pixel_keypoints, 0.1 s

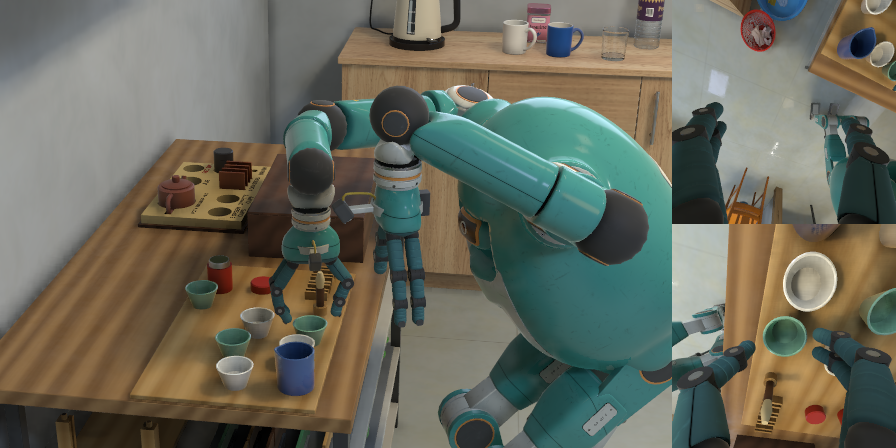R -40 136 1734, -1 92 39, -99 5 -15, 63, tips 0 -41 145, 12 39 147, -12 40 146. L 76 83 1411, 0 92 40, -21 -39 90, 126, tips 0 75 145, 12 -74 147, -12 -74 147. Base. Camera 876, 0 -92 -39

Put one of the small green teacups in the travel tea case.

R473538503497637503451643504t500505500i500495500m500495500 L559466500 B500500500
